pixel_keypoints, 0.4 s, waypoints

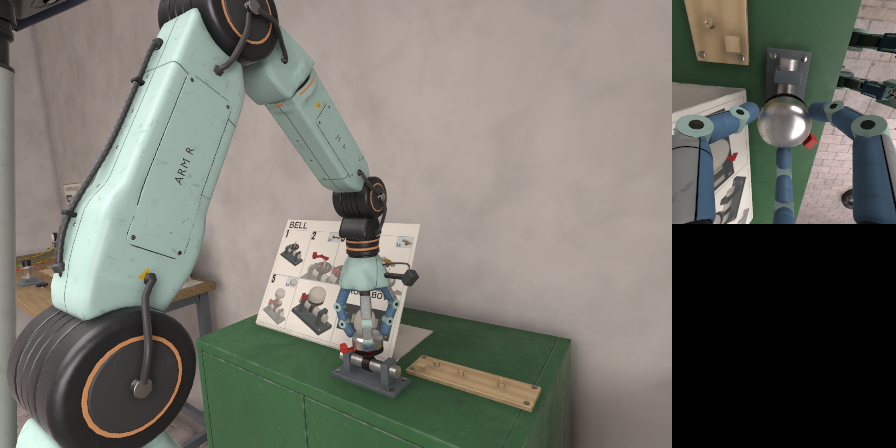R 59 202 706, 7 99 13, -90 12 -43, 57, tips 0 -37 147, 32 18 147, -31 18 147. Base. Camera 387, -7 -99 -13

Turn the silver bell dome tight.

R527569501541655505519671496t500504499i496498499m504498499 B500500500
